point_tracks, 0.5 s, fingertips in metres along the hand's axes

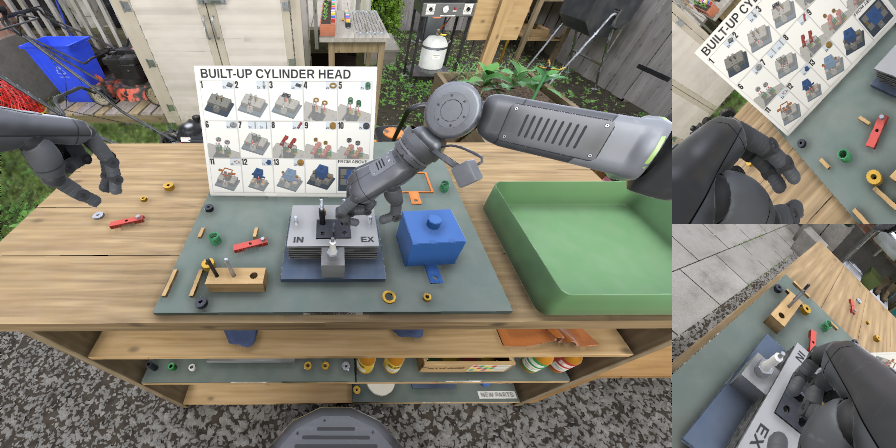R 59 1 497, 0 68 73, -99 9 -9, 21, tips 17 22 106, 17 72 107, 6 44 74, -10 40 66, -22 39 59. L -332 -47 387, 0 68 73, -25 71 -66, 12, tips 14 -33 125, 24 -60 126, 6 -60 125, -10 -40 66, -21 -39 60. Base. Head 0 45. Camera 494, 0 -68 -73
0: (374.4, 169.0, 0.409)
1: (378.5, 222.7, 0.499)
2: (356.3, 224.8, 0.495)
3 thumb: (0.017, 0.022, 0.106)
4 index: (0.017, 0.072, 0.107)
5 middle: (0.006, 0.044, 0.074)
6 ring: (-0.010, 0.040, 0.066)
7 little: (-0.022, 0.039, 0.059)
10: (29.4, 105.1, 0.299)
11: (89.5, 197.3, 0.377)
12: (108.0, 182.9, 0.398)
13 thumb: (0.014, -0.033, 0.125)
14 index: (0.024, -0.060, 0.126)
15 middle: (0.006, -0.060, 0.125)
16 ring: (-0.010, -0.040, 0.066)
17 little: (-0.021, -0.039, 0.060)
base: (0.000, 0.000, 0.000)
head: (0.000, 0.787)

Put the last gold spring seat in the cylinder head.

0: (401.5, 236.1, 0.402)
1: (396.4, 272.5, 0.500)
2: (383.1, 287.2, 0.480)
3 thumb: (0.016, 0.021, 0.106)
4 index: (0.016, 0.072, 0.107)
7 little: (-0.021, 0.040, 0.060)
10: (29.1, 104.7, 0.299)
11: (89.2, 197.1, 0.376)
12: (107.8, 182.7, 0.397)
